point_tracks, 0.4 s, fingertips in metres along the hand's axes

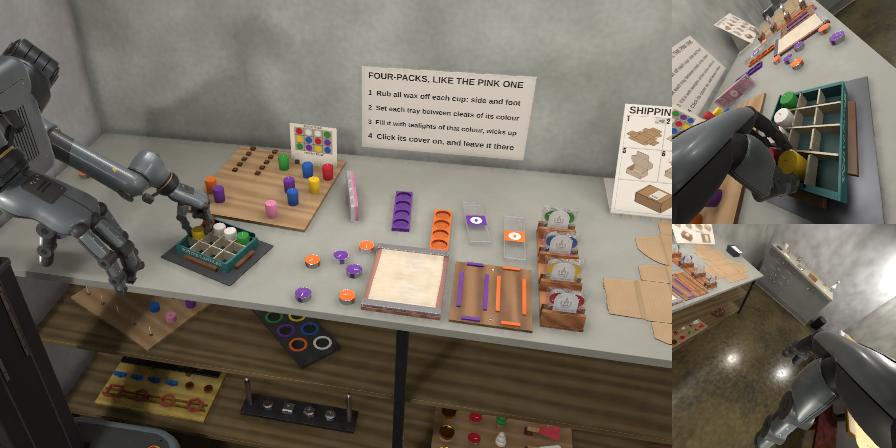R -311 48 815, 3 81 58, 98 9 -17, 96, tips 17 -13 122, 29 106 123, 6 107 125, -18 107 121. L -372 11 1761, 2 81 58, -99 9 -10, 16, tips 16 -23 124, 25 -67 125, 6 -44 63, -14 -43 56. Base. Camera 1883, -3 -81 -58
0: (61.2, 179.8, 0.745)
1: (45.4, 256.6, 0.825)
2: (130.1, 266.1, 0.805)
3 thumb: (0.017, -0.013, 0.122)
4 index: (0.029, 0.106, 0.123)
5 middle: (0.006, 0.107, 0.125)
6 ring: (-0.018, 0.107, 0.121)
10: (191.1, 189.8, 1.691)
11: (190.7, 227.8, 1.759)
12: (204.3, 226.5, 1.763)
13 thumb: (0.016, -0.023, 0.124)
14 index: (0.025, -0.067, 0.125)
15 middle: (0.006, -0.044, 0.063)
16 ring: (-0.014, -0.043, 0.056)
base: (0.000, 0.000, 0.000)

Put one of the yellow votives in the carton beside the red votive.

0: (61.3, 179.7, 0.745)
1: (45.5, 256.5, 0.825)
2: (130.1, 266.0, 0.805)
10: (191.1, 190.1, 1.692)
11: (190.5, 228.1, 1.760)
12: (204.6, 226.8, 1.764)
13 thumb: (0.016, -0.022, 0.124)
14 index: (0.025, -0.068, 0.125)
15 middle: (0.006, -0.043, 0.063)
16 ring: (-0.013, -0.043, 0.056)
